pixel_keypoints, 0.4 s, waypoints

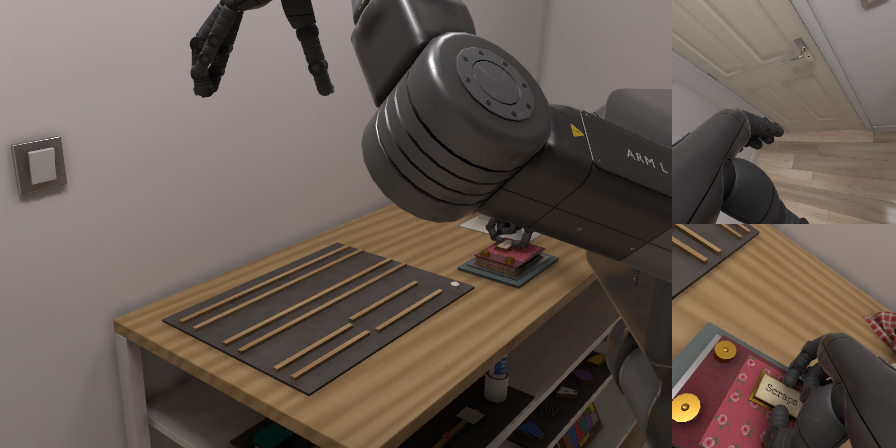R 391 52 1604, -9 96 25, -75 -23 61, 10, tips 18 29 106, 18 65 108, 7 44 65, -10 42 58, -22 41 52. L -70 -143 710, 0 94 35, 100 3 -8, 96, tips 15 12 123, 21 -106 124, 4 -106 125, -13 -107 122, -28 -104 102. Base. Camera 646, 0 -94 -35

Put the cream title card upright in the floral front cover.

R677457502673535503665532499t500502499i501497499m500500500r500500500l500500500 L426119500 B500500500
